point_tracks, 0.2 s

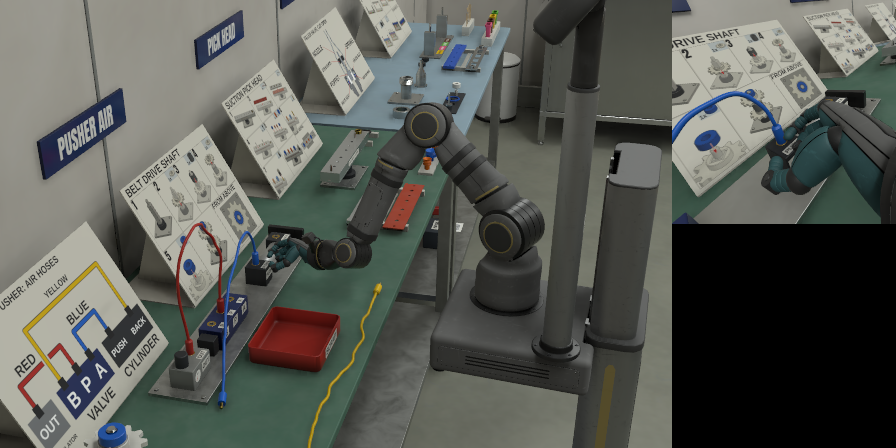R -152 84 2050, -89 45 11, -14 -49 86, 15, tips 14 20 90, 14 59 92, 5 37 62. Camera 1058, -2 -90 -44
0: (314.5, 236.8, 2.037)
1: (267.1, 265.1, 2.035)
2: (265.9, 256.8, 2.065)
3: (0.014, 0.020, 0.090)
4: (0.014, 0.059, 0.092)
5: (0.005, 0.037, 0.062)

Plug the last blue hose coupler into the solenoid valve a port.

0: (308.4, 238.0, 1.992)
1: (264.5, 273.8, 1.982)
2: (260.2, 264.6, 2.010)
4: (0.014, 0.059, 0.091)
